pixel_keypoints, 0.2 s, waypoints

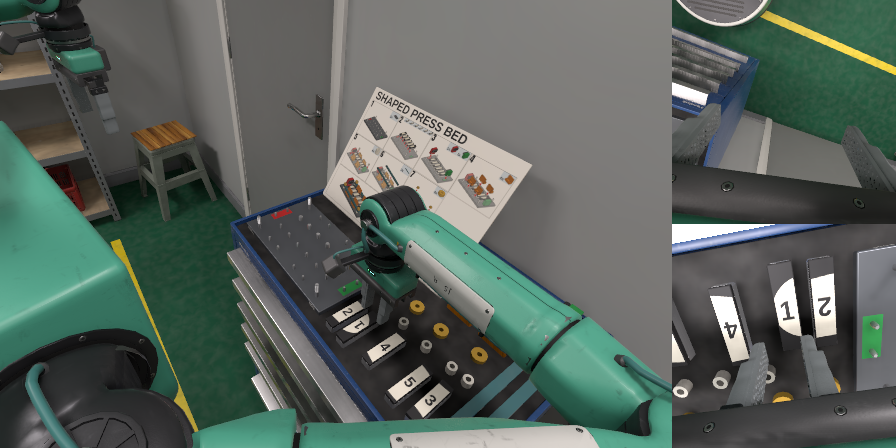R 69 148 661, -5 77 63, -60 -53 60, 31. L -442 -201 699, -5 77 64, -73 -47 50, 110. Base. Camera 593, 5 -76 -64

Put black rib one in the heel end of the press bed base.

R540556491 L237234500249321500277355500 B500500500
